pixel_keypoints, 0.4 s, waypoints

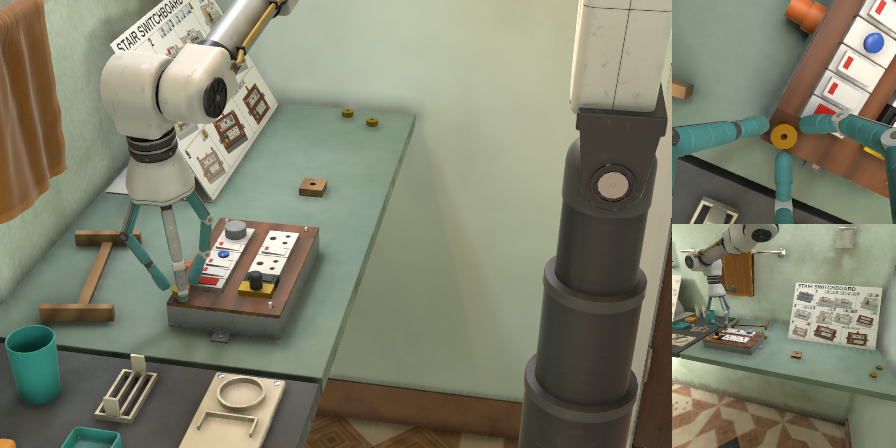R -208 80 1321, 6 83 56, 97 7 -22, 29, tips 0 -21 199, 18 11 200, -18 10 200. Base. Camera 779, -1 -87 -49

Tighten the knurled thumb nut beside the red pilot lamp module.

R332481502332600491358583513t500505500i495497500m505498500 B500500500
